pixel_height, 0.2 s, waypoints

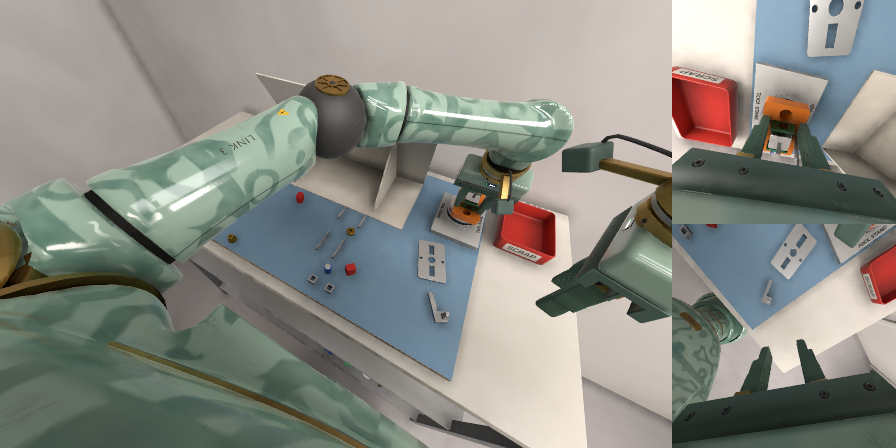R 262 255 98, 0 100 0, 78 0 62, 36. L 304 373 347, 12 97 21, -87 0 50, 39. Base. Head 30 52. Camera 465, 0 79 62, 100 0 0

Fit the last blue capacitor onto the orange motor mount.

R560292209 L472199108499500500493
